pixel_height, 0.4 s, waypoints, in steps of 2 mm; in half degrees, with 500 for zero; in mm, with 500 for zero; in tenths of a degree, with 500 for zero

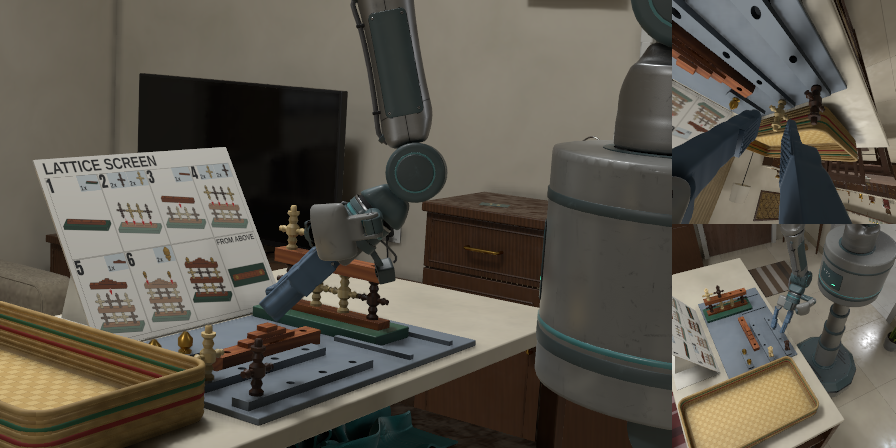R -60 341 1382, -68 73 3, -3 0 -100, 30. Base. Camera 1329, 1 17 99, 100 -5 0

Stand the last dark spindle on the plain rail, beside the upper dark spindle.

R268328485499475500500 B500500500
